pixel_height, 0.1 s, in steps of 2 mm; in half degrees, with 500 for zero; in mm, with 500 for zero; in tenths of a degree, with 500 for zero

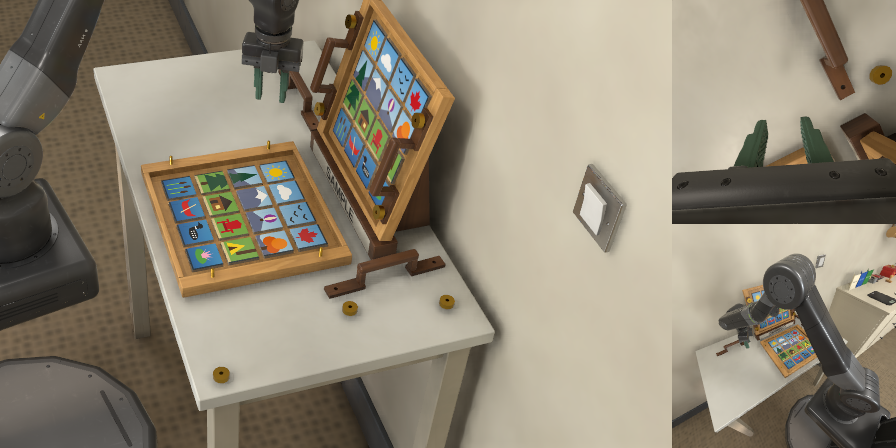R -40 1116 1601, 0 100 -1, 99 0 -12, 36. Base. Camera 2019, 5 67 74, 100 -8 0

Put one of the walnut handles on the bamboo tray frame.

R287082451501473500500 B500500500
